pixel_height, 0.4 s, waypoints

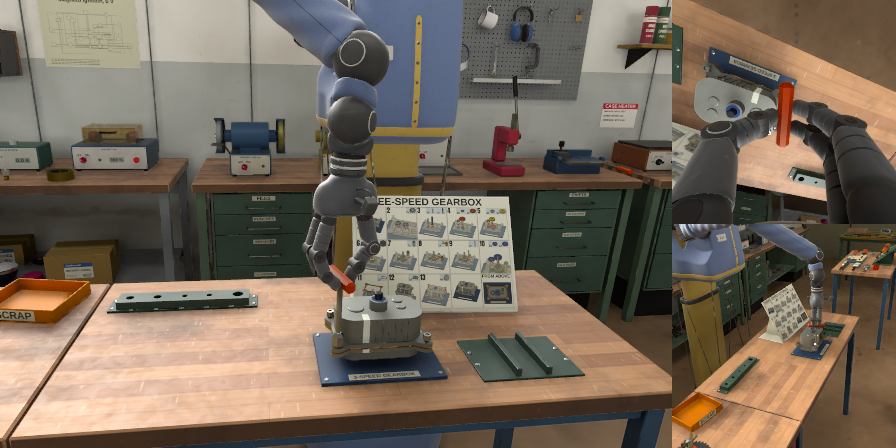R 17 351 805, -4 100 -3, -91 -5 -42, 12, tips 0 -17 176, 15 17 178, -15 17 178. Base. Camera 552, 1 31 95, 100 -2 0

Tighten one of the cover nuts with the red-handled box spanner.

R339274199500500500488t500524489i500480492m500479491
